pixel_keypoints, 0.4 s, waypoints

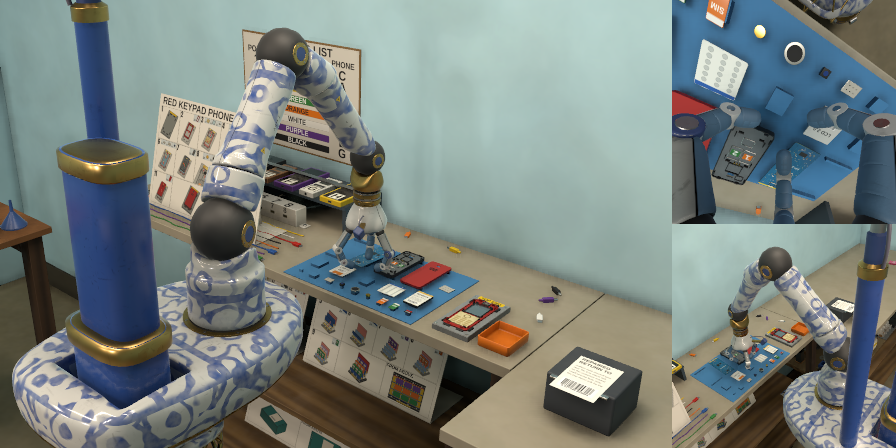R 66 90 1827, 0 92 40, -74 -27 62, 52, tips 0 -34 135, 29 17 135, -30 17 135. Base. Camera 838, 0 -92 -39

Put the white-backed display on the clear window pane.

R507478513525554520490549506t500500500i500500500m500501500 B500500500
